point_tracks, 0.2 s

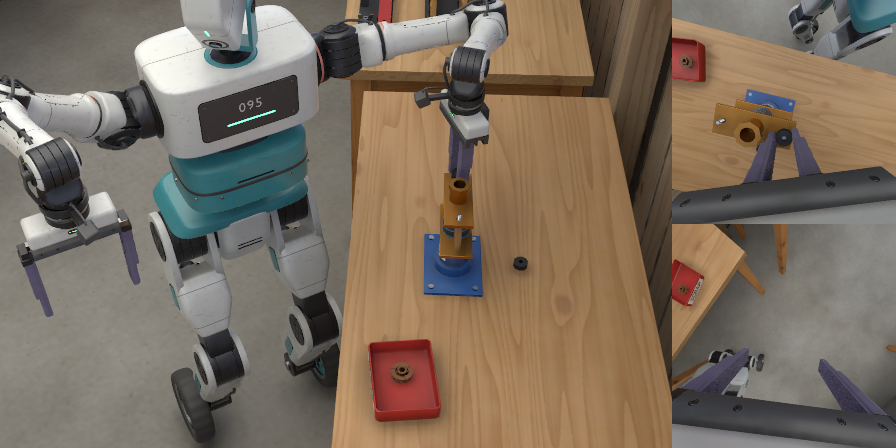R -380 103 1484, 2 71 70, -89 33 -31, 128. L 244 -102 1904, 2 71 70, -30 -66 68, 28. Camera 2301, -2 -71 -70
0: (73.4, 234.9, 1.400)
1: (135.6, 272.6, 1.507)
2: (43.0, 306.3, 1.462)
10: (462.2, 124.2, 1.820)
11: (453.0, 164.0, 1.921)
12: (462.5, 179.2, 1.888)

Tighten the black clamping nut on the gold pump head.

0: (73.5, 234.7, 1.400)
1: (135.7, 272.5, 1.507)
2: (43.1, 306.1, 1.462)
10: (463.0, 124.0, 1.819)
11: (458.8, 168.0, 1.910)
12: (458.1, 174.7, 1.896)
